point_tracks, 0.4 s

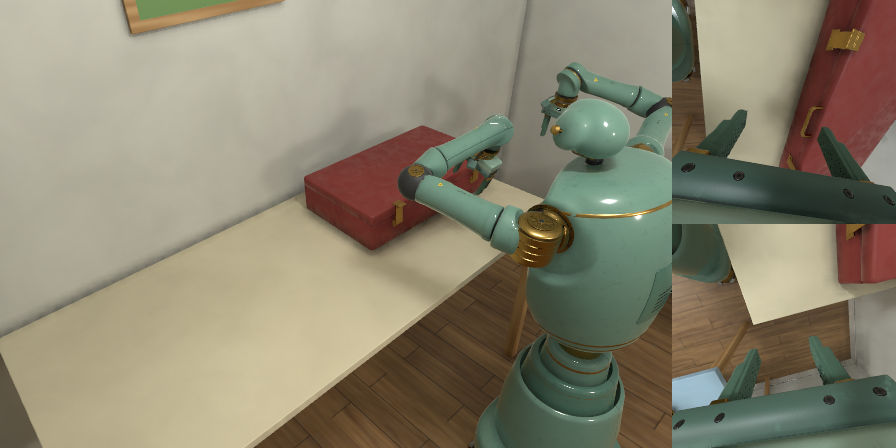R 737 -299 1728, -2 77 63, -65 -49 58, 61. L 399 -134 1534, -17 57 80, -61 -70 37, 89. Base. Camera 1037, -4 -82 -57
0: (562.8, 102.5, 1.652)
1: (562.9, 139.8, 1.704)
2: (541.5, 130.6, 1.751)
10: (483.1, 151.3, 1.437)
11: (454.5, 166.8, 1.554)
12: (480.1, 190.7, 1.514)
base: (0.000, 0.000, 0.000)

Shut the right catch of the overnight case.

0: (562.8, 102.4, 1.652)
1: (562.9, 139.8, 1.704)
2: (541.4, 130.5, 1.751)
10: (473.7, 151.2, 1.418)
11: (446.2, 171.7, 1.530)
12: (473.8, 193.3, 1.482)
